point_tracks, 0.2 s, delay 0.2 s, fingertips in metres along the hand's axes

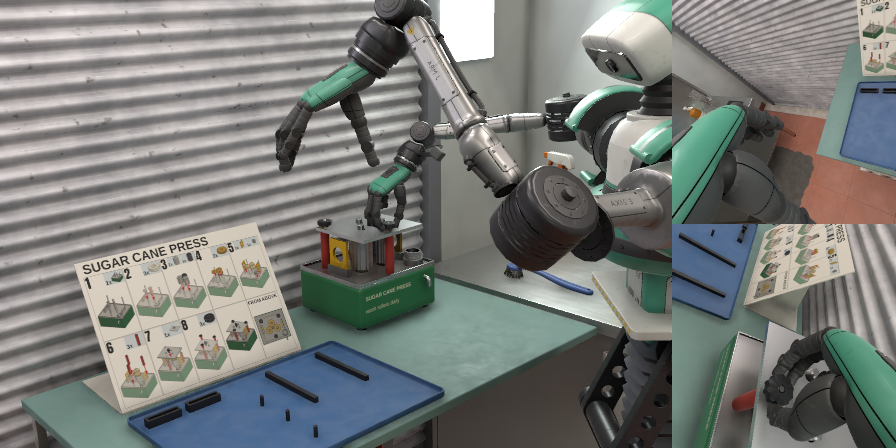R 122 0 1913, 5 96 27, -91 15 -38, 24, tips 13 27 124, 24 67 125, 6 65 125, -10 40 61, -21 40 55. L -8 -89 1130, 4 96 27, 100 -2 -8, 96, tips 15 12 123, 21 -106 124, 4 -106 125, -13 -107 122, -28 -104 102. Base. Camera 739, -4 -96 -26
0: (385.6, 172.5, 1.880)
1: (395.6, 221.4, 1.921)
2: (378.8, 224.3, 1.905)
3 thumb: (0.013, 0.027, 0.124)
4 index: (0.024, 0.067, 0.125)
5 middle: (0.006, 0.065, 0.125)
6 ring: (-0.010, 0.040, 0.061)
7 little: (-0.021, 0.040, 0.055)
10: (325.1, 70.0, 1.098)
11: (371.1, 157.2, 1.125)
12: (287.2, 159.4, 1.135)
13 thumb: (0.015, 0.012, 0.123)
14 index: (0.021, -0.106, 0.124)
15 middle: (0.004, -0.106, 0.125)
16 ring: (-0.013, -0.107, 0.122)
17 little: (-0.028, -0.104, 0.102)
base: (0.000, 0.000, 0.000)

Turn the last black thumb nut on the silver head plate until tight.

0: (386.1, 172.3, 1.878)
1: (393.5, 222.9, 1.907)
2: (381.3, 222.5, 1.914)
3 thumb: (0.017, 0.040, 0.121)
4 index: (0.022, 0.060, 0.124)
5 middle: (0.006, 0.058, 0.122)
6 ring: (-0.010, 0.040, 0.059)
7 little: (-0.021, 0.040, 0.053)
10: (324.7, 70.4, 1.097)
11: (370.8, 157.7, 1.124)
12: (286.8, 159.9, 1.134)
